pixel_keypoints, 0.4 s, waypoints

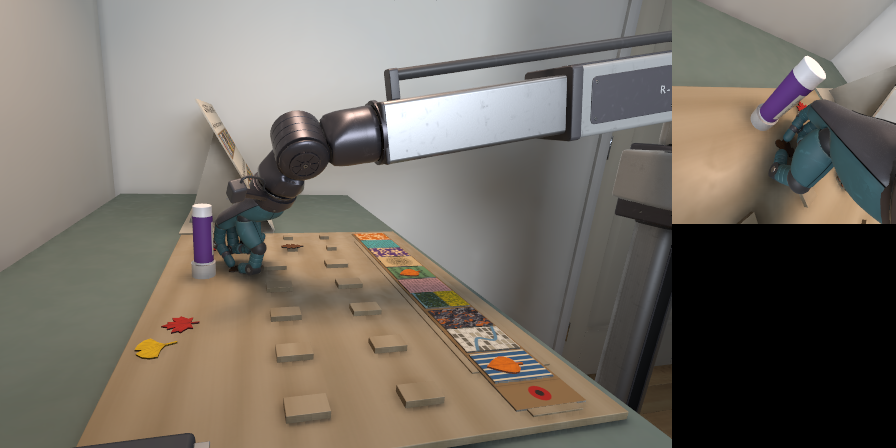R -151 74 604, -5 97 25, -76 -20 62, 1, tips 18 32 104, 19 62 105, 7 33 78, -8 29 71, -16 31 61. Base. Camera 1100, 5 -97 -26

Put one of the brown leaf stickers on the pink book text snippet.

R401446495405562498399559493t500502498i500496498m500499498r500501498l500500501 B500500500
